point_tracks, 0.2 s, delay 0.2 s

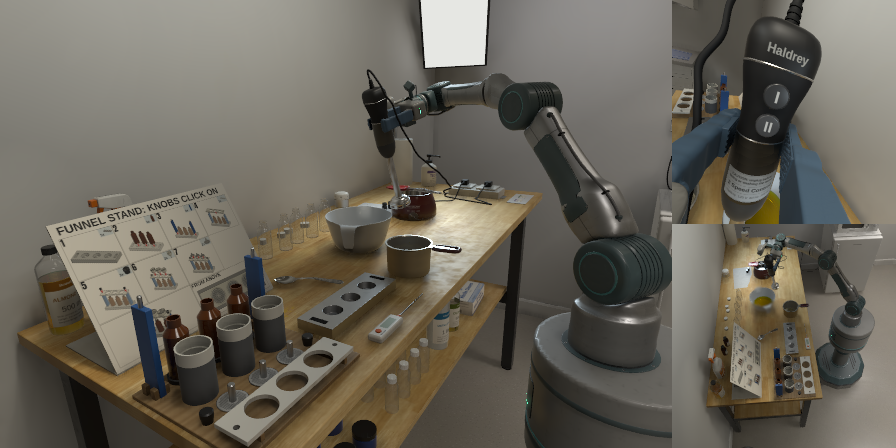R 108 -290 1278, -86 41 -31, -44 -28 85, 51. Base. Camera 484, -4 -96 -29
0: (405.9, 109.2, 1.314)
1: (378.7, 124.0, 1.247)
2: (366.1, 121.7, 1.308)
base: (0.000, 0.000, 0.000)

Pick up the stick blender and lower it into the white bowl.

0: (384.5, 117.6, 1.359)
1: (354.0, 121.6, 1.288)
2: (345.0, 120.7, 1.342)
